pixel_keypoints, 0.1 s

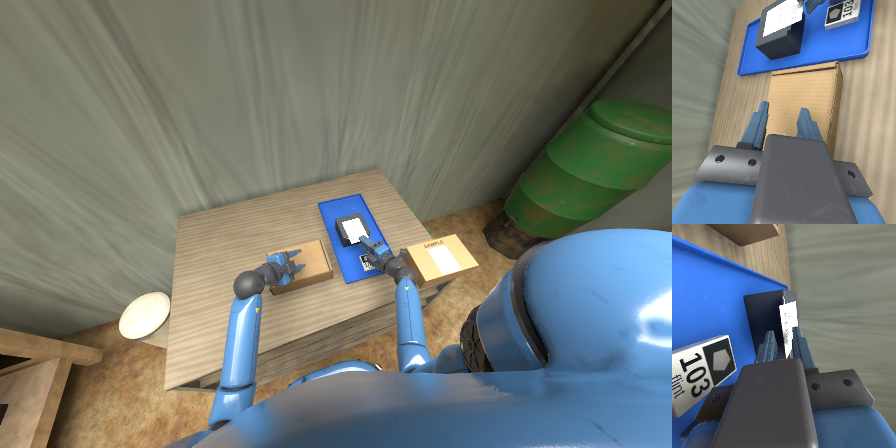R 108 70 893, -54 -48 69, -13 -76 -64, 24. L -131 122 779, 42 -16 89, 25 97 6, 43. Base. Head -17 52. Camera 1631, 0 -62 -79

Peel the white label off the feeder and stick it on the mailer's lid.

R545548505524528504524517504 L439569500464564500459538500 B500500500
